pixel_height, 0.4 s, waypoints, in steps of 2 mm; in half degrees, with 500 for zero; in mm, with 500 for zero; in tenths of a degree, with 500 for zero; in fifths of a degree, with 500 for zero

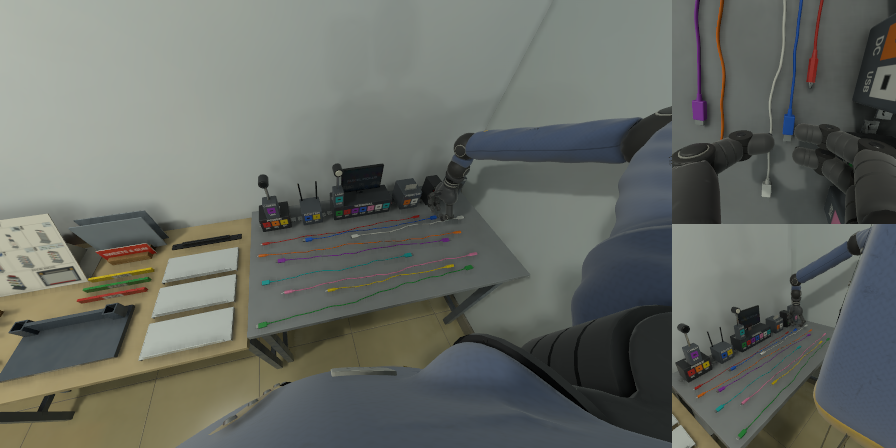R 481 794 720, 4 100 1, -24 0 97, 21, tips 0 -23 159, 15 21 160, -15 21 160. Base. Head -12 50. Camera 1615, 0 77 64, 100 0 0

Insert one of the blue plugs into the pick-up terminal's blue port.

R431217396506502505499t500503500i500498500m500498500 B500500500
